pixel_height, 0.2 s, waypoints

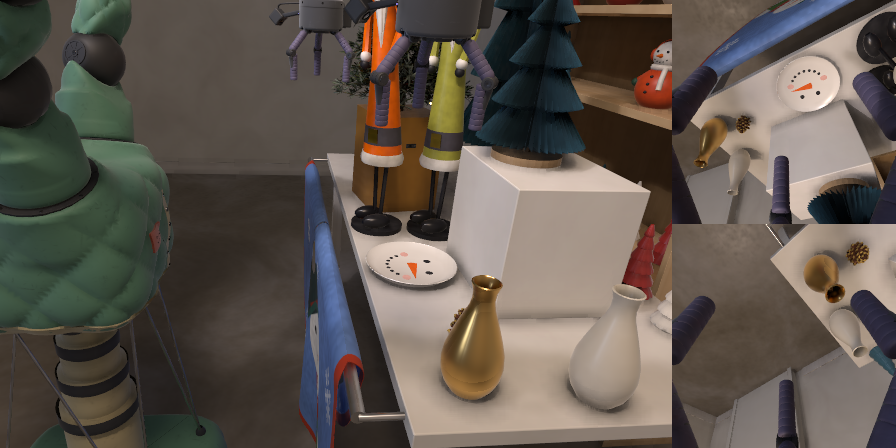R 104 108 554, 1 100 6, 2 -6 100, 102. L -28 126 1011, 0 100 0, -10 0 100, 102. Camera 538, 2 40 92, 100 -5 0

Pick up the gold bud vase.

R426159386521538500500 L318078413
